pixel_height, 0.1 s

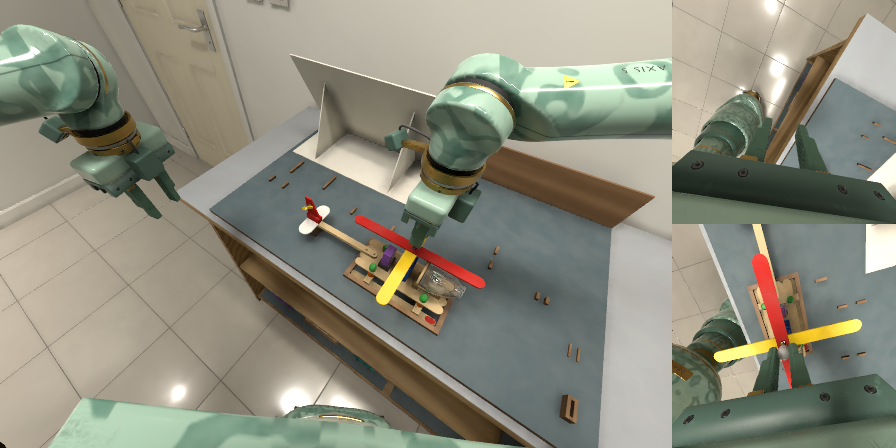R 136 336 243, 0 100 0, 60 0 80, 15. L -303 329 308, 0 100 0, 38 0 92, 33. Base. Camera 515, 0 78 62, 100 0 0

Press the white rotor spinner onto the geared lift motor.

R418235175500500500485 L162202186
